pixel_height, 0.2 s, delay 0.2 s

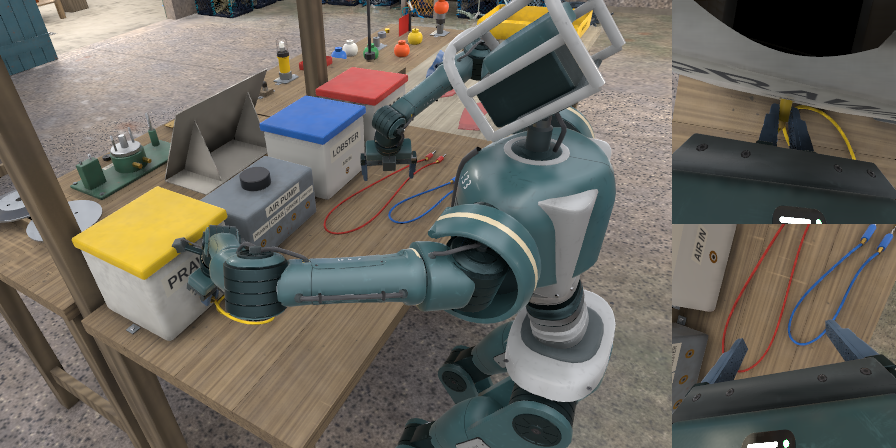R 93 677 1153, 2 91 42, 100 -1 -4, 110. L -335 760 807, -36 90 24, 54 -1 84, 14. Base. Camera 816, -4 58 81, 100 7 0

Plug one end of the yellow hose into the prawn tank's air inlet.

R384179133501512499483 L209295058500500500516 B500500500
